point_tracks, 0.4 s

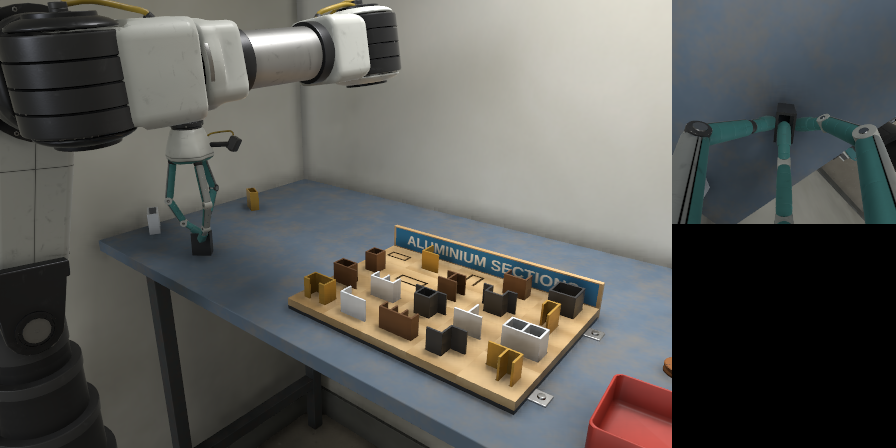R -261 18 1032, 2 94 35, -39 33 -86, 12, tips 0 -16 199, 13 11 199, 4 -2 195. Base. Camera 1217, -2 -94 -35
0: (191.0, 171.4, 0.990)
1: (203.1, 229.5, 1.046)
2: (192.8, 235.4, 1.018)
3: (0.000, -0.016, 0.199)
4: (0.013, 0.011, 0.199)
5: (0.004, -0.002, 0.195)
base: (0.000, 0.000, 0.000)

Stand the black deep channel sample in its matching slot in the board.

0: (190.6, 169.1, 0.988)
1: (200.9, 228.5, 1.039)
2: (194.5, 232.1, 1.022)
3: (0.000, -0.009, 0.197)
4: (0.005, 0.001, 0.195)
5: (0.004, -0.003, 0.196)
